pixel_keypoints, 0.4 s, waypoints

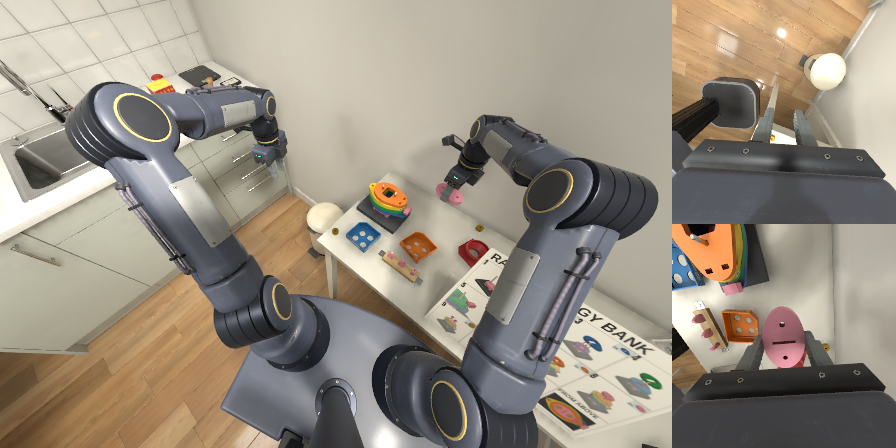R 368 -102 721, 0 53 85, 76 -55 34, 56. L -191 -174 735, 0 53 85, 37 -79 50, 29. Base. Camera 749, 0 -53 -85

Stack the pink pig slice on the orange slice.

R632410498607460502619444497 L432373500445412500438427500 B492550572
